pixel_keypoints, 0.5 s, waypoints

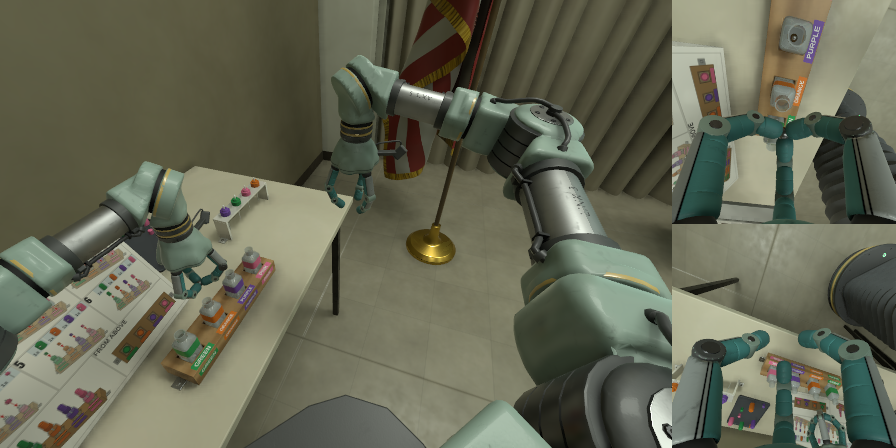R 38 -50 648, 0 77 64, -44 58 -69, 35, tips 0 -26 146, 22 13 146, -22 13 146. L -284 130 617, 0 77 64, 92 -25 30, 6, tips 0 11 130, 10 -5 130, -10 -5 130. Base. Camera 661, 0 -77 -64

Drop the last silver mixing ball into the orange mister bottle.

R517390499521456499511475499t500500500i501500500m499500500 L354555557376608549367613553t500492494i486506489m515507488 B500500500
